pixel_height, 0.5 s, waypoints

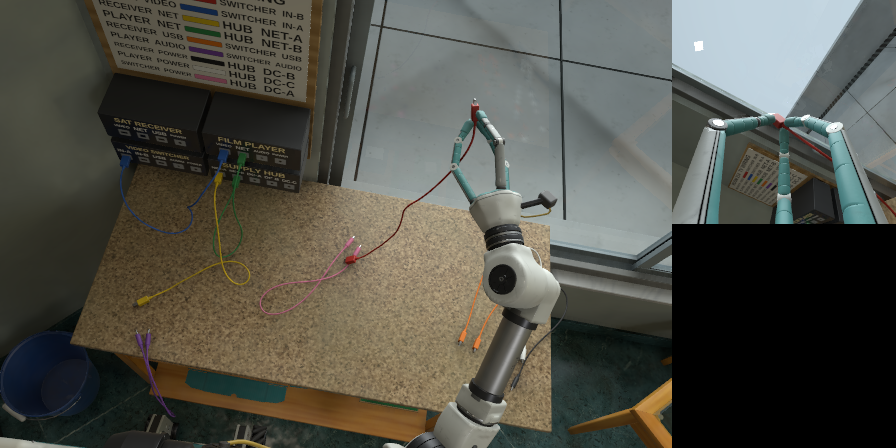R 315 796 597, -12 -6 99, -4 100 5, 13, tips 0 -22 200, 8 3 200, -7 5 200. Base. Camera 1419, 8 89 44, 100 -8 0

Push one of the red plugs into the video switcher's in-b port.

R428110657493467497496i487498496m513498496
